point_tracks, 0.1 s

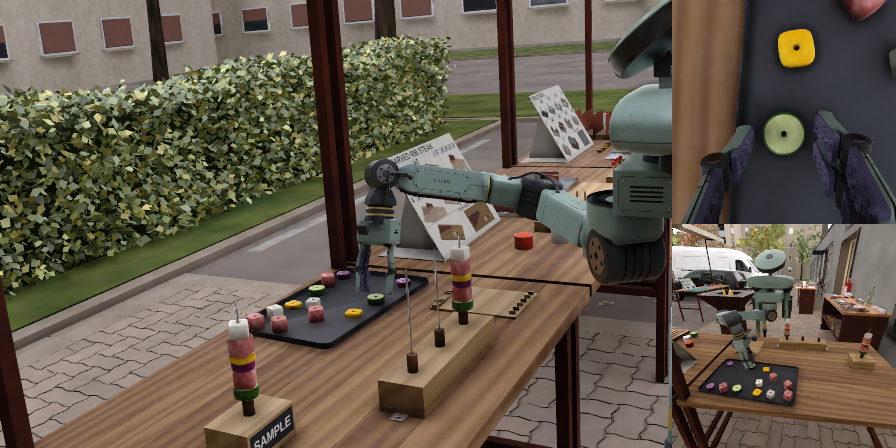R 88 136 1778, -6 100 -1, -87 -5 50, 52. Base. Camera 1437, -9 -97 -24
0: (377.8, 230.1, 1.779)
1: (389.2, 285.6, 1.760)
2: (360.4, 282.9, 1.796)
base: (0.000, 0.000, 0.000)

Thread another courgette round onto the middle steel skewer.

0: (378.3, 236.6, 1.782)
1: (389.7, 292.0, 1.764)
2: (360.9, 289.2, 1.799)
